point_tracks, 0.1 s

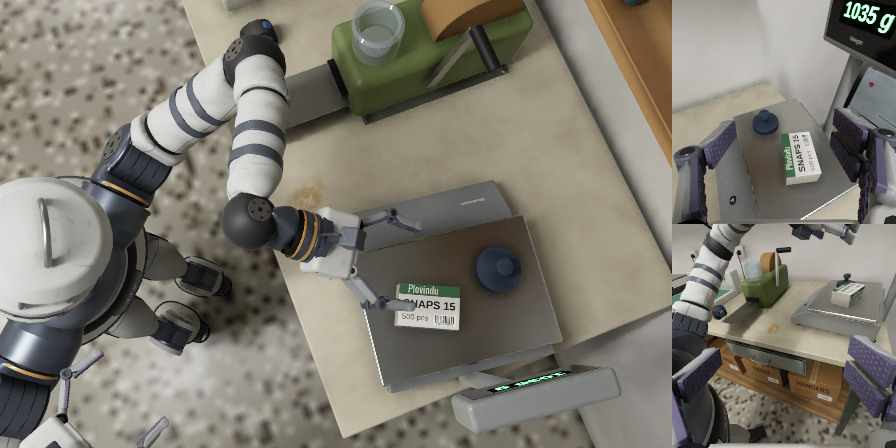R -284 227 806, 64 -60 47, 69 72 -2, 120. L 98 57 784, 88 26 40, -19 96 -20, 98. Camera 1958, 0 -20 -98
0: (58.7, 452.2, 0.749)
1: (98.7, 348.2, 0.807)
2: (167.2, 420.5, 0.805)
10: (329.6, 242.8, 0.736)
11: (399.5, 307.2, 0.773)
12: (413.9, 223.3, 0.796)

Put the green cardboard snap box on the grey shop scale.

0: (58.9, 452.1, 0.749)
1: (99.0, 348.2, 0.807)
2: (167.4, 420.5, 0.805)
10: (323.8, 220.8, 0.706)
11: (399.2, 291.5, 0.731)
12: (417.6, 204.1, 0.754)
